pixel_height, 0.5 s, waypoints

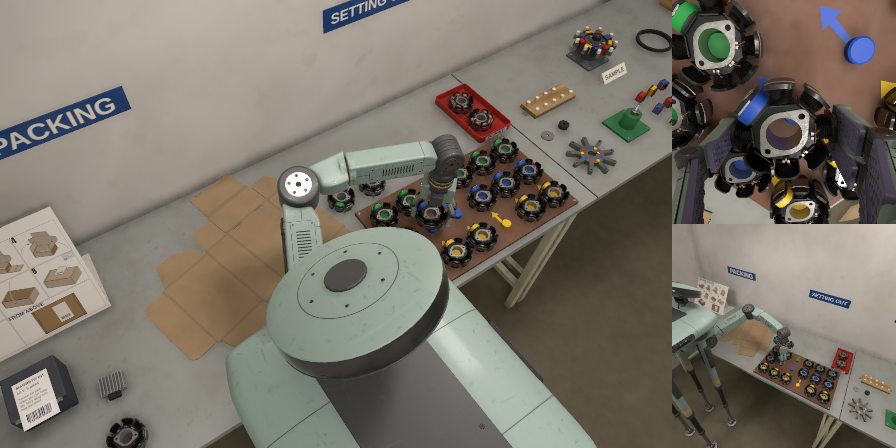R 257 1148 839, -1 100 0, 97 1 -24, 82. Base. Camera 1225, 0 82 58, 100 0 0

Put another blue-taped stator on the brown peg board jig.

R434216076499506499490 B500500500
